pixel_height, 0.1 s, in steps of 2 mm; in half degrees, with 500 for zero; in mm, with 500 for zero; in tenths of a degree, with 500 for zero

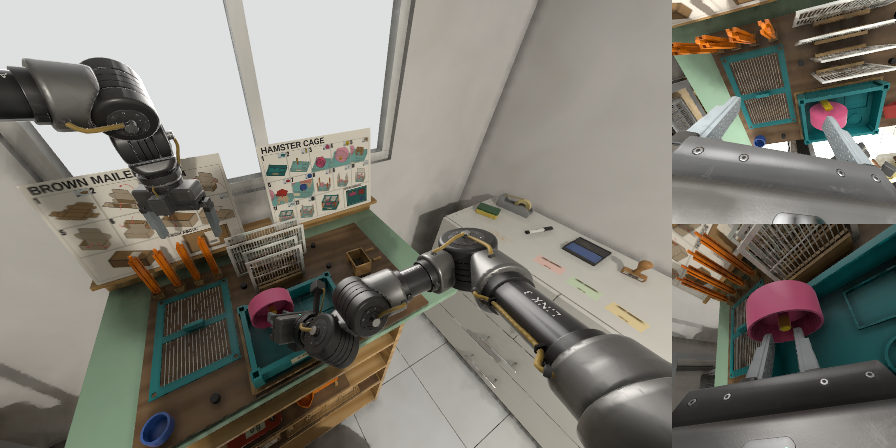R -140 526 294, -64 56 53, 77 50 40, 27. L -335 343 400, 0 100 0, 100 0 6, 110. Base. Camera 1480, 0 63 78, 100 0 0

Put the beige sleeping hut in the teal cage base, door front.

R280311489496499493497 L189230568 B500500500
